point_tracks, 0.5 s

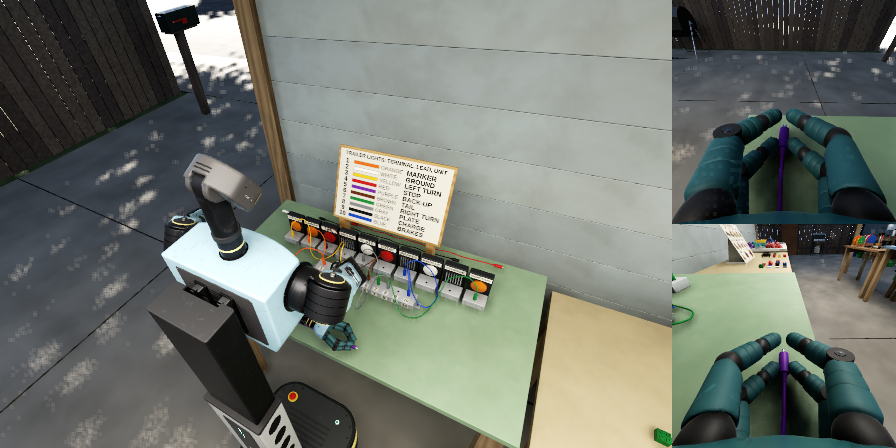R 48 409 1220, 85 49 -19, -49 61 -62, 4, tips 19 -10 131, 19 10 131, -19 12 132, -19 -12 132. L -512 229 1495, -80 -2 60, 48 -61 63, 3, tips 19 10 131, 19 -10 131, -19 -13 132, -19 12 132. Base. Camera 1154, -9 -75 -66
0: (319.5, 322.5, 1.243)
1: (350.4, 338.4, 1.228)
2: (347.1, 344.1, 1.213)
3: (0.019, -0.010, 0.131)
4: (0.019, 0.010, 0.131)
5: (-0.019, 0.012, 0.132)
6: (-0.019, -0.012, 0.132)
10: (232.1, 280.4, 1.424)
11: (216.2, 275.2, 1.503)
12: (212.4, 279.1, 1.488)
13: (0.019, 0.010, 0.131)
14: (0.019, -0.010, 0.131)
15: (-0.019, -0.013, 0.132)
16: (-0.019, 0.012, 0.132)
base: (0.000, 0.000, 0.000)

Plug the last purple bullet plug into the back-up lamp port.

0: (319.6, 322.5, 1.243)
1: (350.4, 338.6, 1.228)
2: (347.2, 344.2, 1.213)
3: (0.019, -0.011, 0.131)
4: (0.019, 0.009, 0.131)
5: (-0.019, -0.003, 0.125)
6: (-0.019, 0.004, 0.125)
13: (0.019, 0.010, 0.132)
15: (-0.019, 0.000, 0.126)
16: (-0.019, 0.002, 0.127)
